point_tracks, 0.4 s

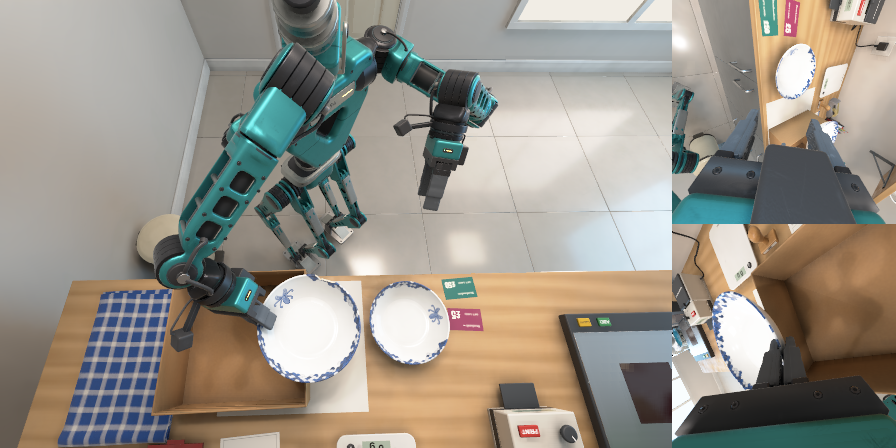R -132 179 573, 43 61 67, -86 6 50, 8. L 193 -57 643, -13 89 44, -11 43 -90, 70. Camera 805, 2 -41 -91
0: (220.7, 289.2, 0.493)
1: (270.1, 319.6, 0.566)
2: (258.7, 318.2, 0.580)
10: (443.4, 138.1, 0.590)
11: (430.9, 203.9, 0.602)
12: (424.0, 188.9, 0.683)

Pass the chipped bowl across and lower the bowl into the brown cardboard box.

0: (171.8, 280.4, 0.483)
1: (217.2, 319.6, 0.557)
2: (210.5, 316.1, 0.567)
10: (443.4, 137.9, 0.590)
11: (430.8, 203.7, 0.602)
12: (423.9, 188.8, 0.683)
